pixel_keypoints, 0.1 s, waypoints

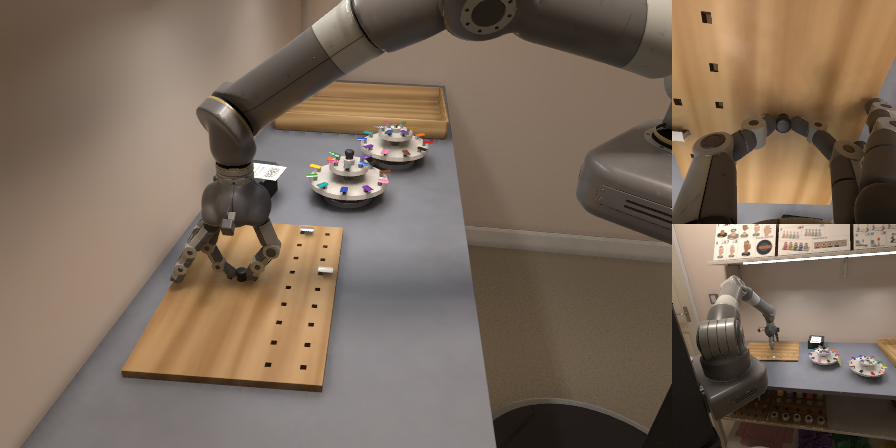R -169 78 935, -4 86 50, -100 -6 1, 16, tips 0 -21 175, 30 104 172, 0 18 177, -30 105 171. Base. Camera 580, 2 -87 -50

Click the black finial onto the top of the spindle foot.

R401463492410554493398553493t500508497i500496502m500489496r500494504 B500500500
